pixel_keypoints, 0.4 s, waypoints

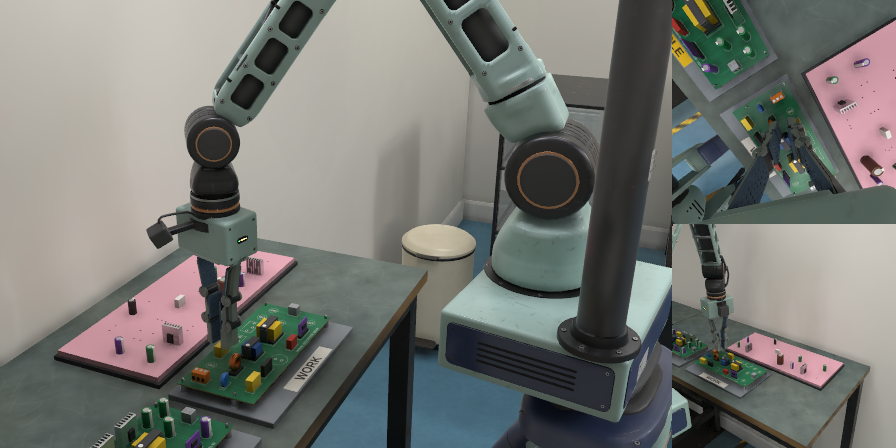R -159 148 1096, -1 92 39, -78 -25 57, 14. Base. Camera 630, 0 -92 -39

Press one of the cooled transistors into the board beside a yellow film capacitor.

R348520538353645526355621546
